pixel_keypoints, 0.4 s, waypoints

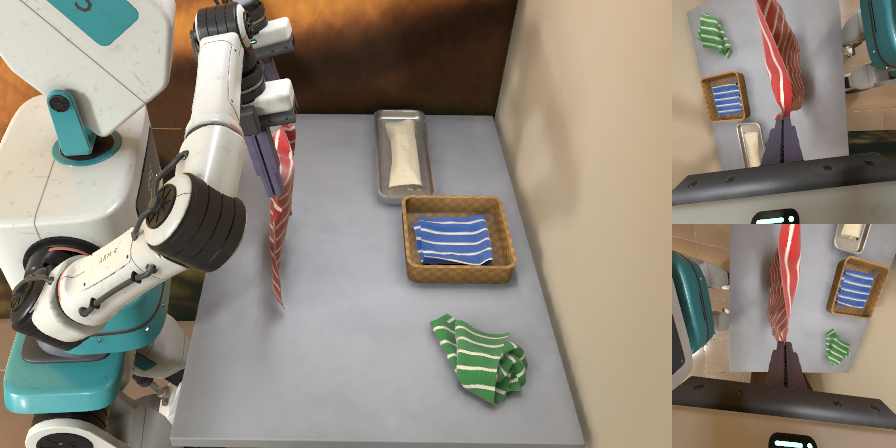R -95 -58 1010, 19 75 64, 98 -14 -14, 2. L -100 -199 1201, 27 79 55, -96 20 19, 2. Base. Camera 938, 0 -73 -68

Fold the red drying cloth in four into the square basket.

R435361510448459510458456511 L437262513451354512464349511 B500500500
